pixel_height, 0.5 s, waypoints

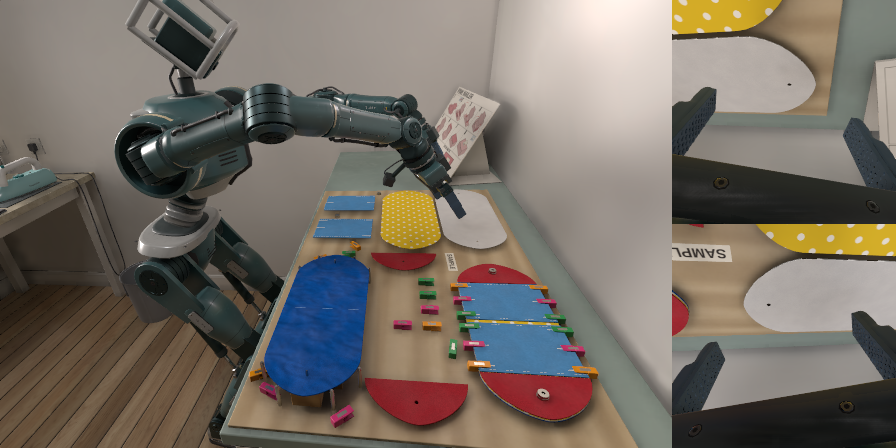R 242 375 814, 53 84 7, -17 2 98, 110. L 294 388 1123, 48 85 -22, 45 -2 89, 110. Base. Camera 494, -3 45 89, 100 7 0

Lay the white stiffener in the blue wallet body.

R462210098527537494500 L446168098474463502500 B500500500
